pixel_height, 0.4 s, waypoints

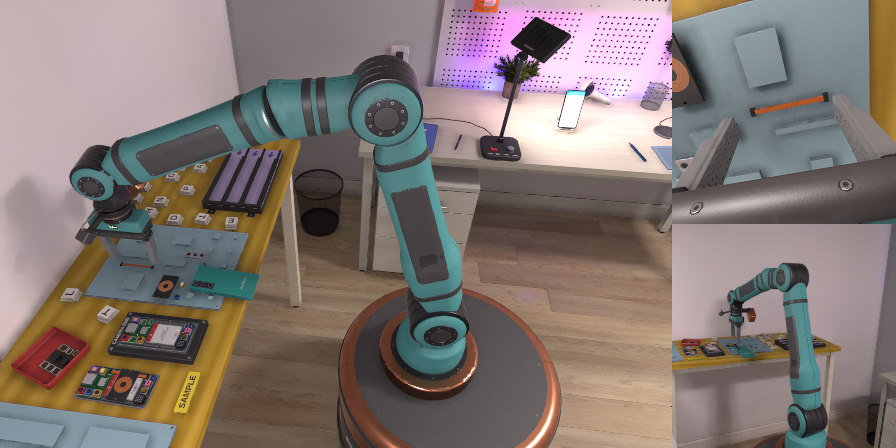R -447 766 735, 0 100 0, -99 0 13, 83. Camera 809, 0 67 74, 100 0 0

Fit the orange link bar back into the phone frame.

R136259018501500500500
